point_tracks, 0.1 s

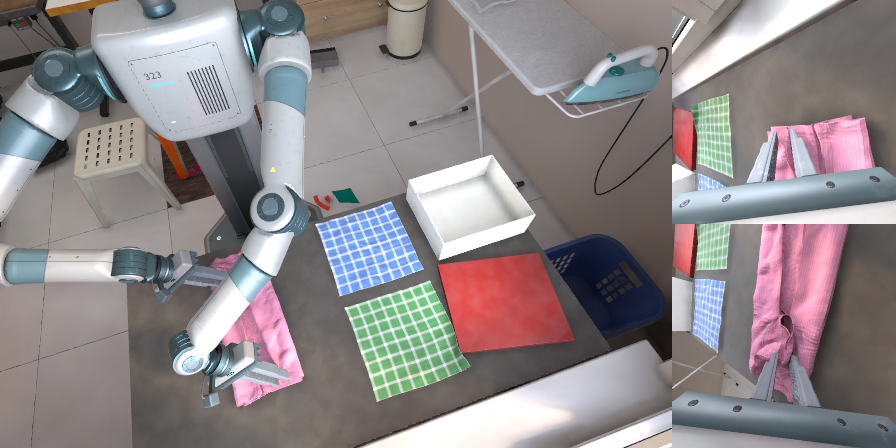R -321 154 1114, 59 23 78, -72 59 37, 22. L -139 377 976, 62 45 64, -75 58 32, 22. Base. Camera 1048, -7 -53 -85
0: (182.1, 272.4, 1.021)
1: (224.7, 274.2, 1.107)
2: (215.5, 282.2, 1.122)
10: (240.2, 365.9, 0.900)
11: (272.1, 380.5, 0.983)
12: (284.2, 372.8, 0.970)
base: (0.000, 0.000, 0.000)

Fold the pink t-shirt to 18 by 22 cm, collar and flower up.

0: (173.9, 270.8, 1.002)
1: (217.8, 272.8, 1.088)
2: (208.6, 281.0, 1.103)
10: (237.8, 361.5, 0.884)
11: (267.7, 378.8, 0.968)
12: (280.7, 370.9, 0.957)
